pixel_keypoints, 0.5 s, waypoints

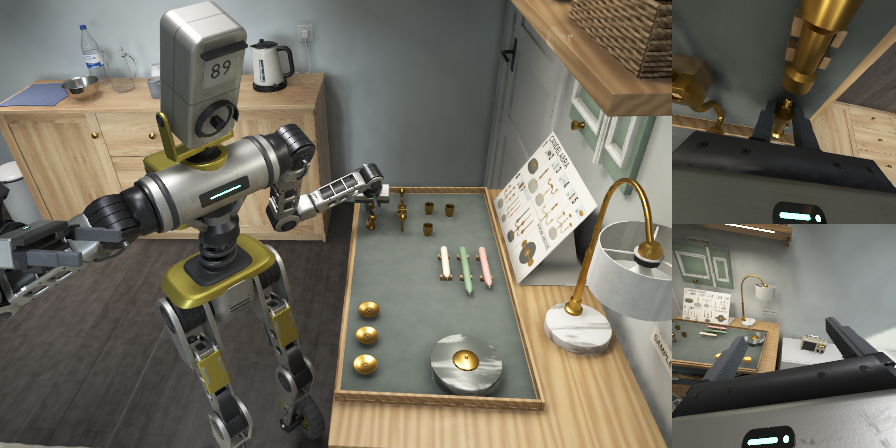R -374 35 785, 100 5 -5, -6 26 -97, 110. L 125 -58 1717, 10 42 90, -99 -2 11, 25. Base. Camera 983, -6 -81 -58

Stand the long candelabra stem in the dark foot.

R185526500 L535436466532466465538466467 B500500500
